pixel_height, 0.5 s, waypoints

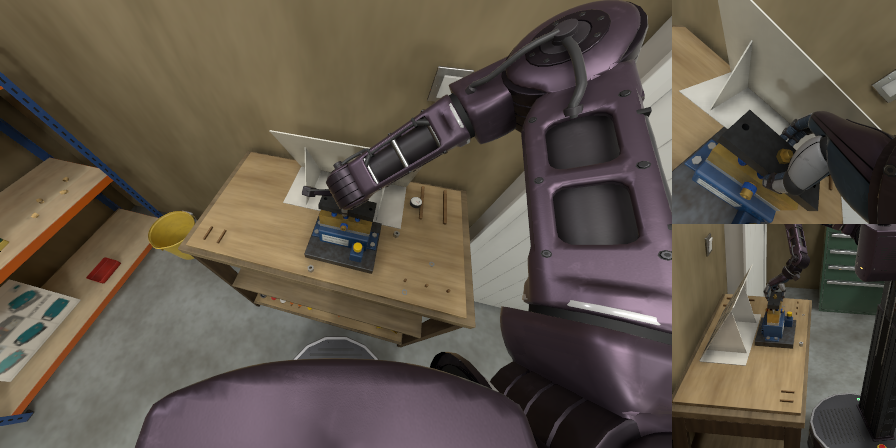R 29 453 351, -3 100 1, 26 0 97, 44, tips 13 11 105, 20 68 105, 5 68 105, -9 36 47, -18 35 43. Base. Head 0 57. Camera 653, 0 84 54, 100 0 0

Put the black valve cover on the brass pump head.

R346208179500500500485t503531491i498484498m500486496r500499500l500500500 B500500500 E500500
